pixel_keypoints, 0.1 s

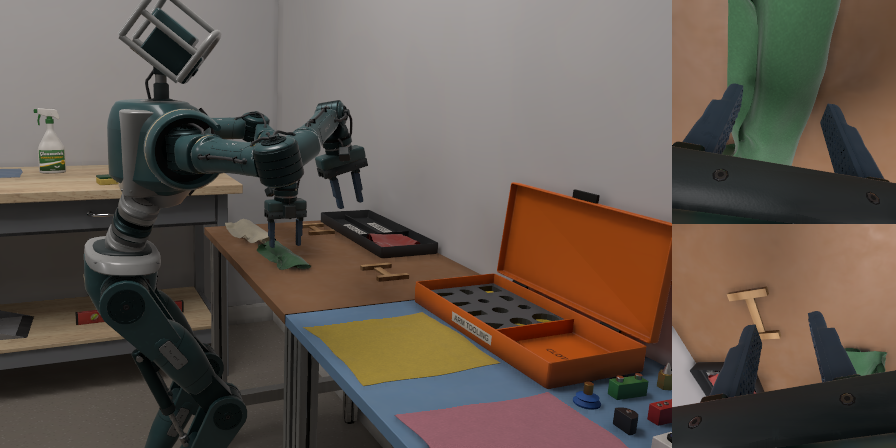R 33 -57 1598, 21 92 32, -90 31 -30, 41. L -143 51 1890, -2 97 23, 92 -6 38, 66. Base. Camera 526, 3 -97 -23

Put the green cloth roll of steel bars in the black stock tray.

L450465500464526501435529501 B500500500
